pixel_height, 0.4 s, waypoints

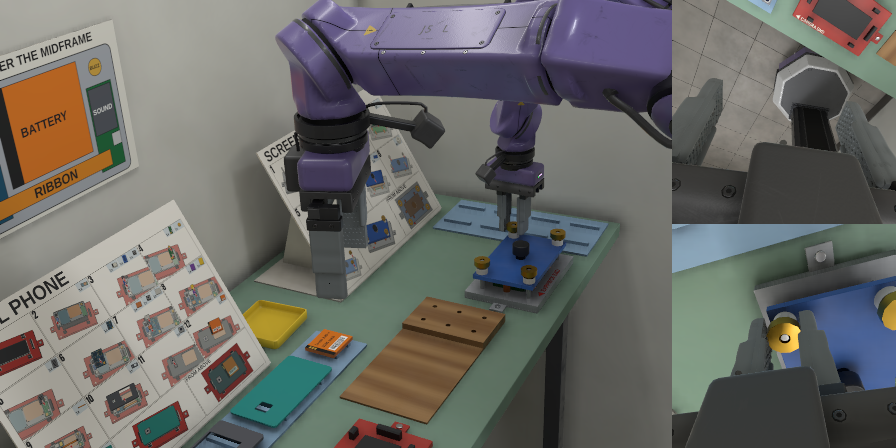R 277 734 1493, 0 100 0, 82 0 -57, 25. L -23 408 778, 0 100 0, 21 0 98, 94. Base. Camera 803, -3 43 90, 100 7 0

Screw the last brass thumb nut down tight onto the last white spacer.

R512224069500600500475 L342259394 B500500500
